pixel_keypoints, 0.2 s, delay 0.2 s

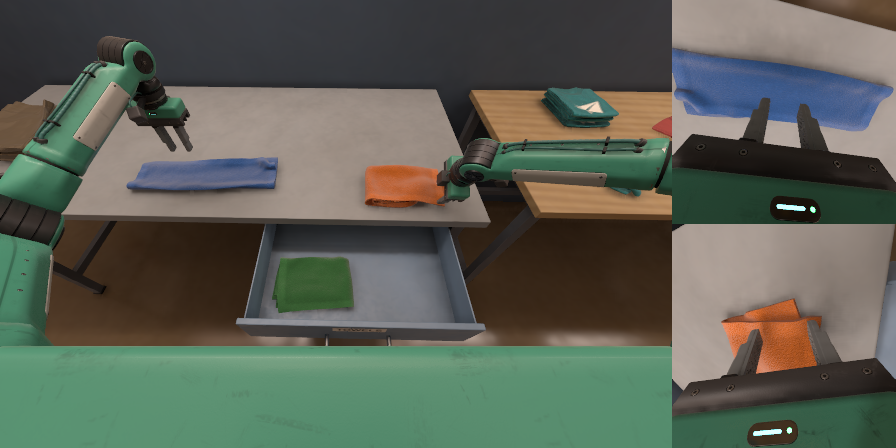R 317 -100 757, 0 19 98, -7 98 -19, 55. L -419 -210 676, 0 58 81, -100 0 0, 34. Base. Head 0 54. Camera 1388, 0 -58 -81

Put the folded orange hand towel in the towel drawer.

R624421495604430495605462494 L318317500 B500500500
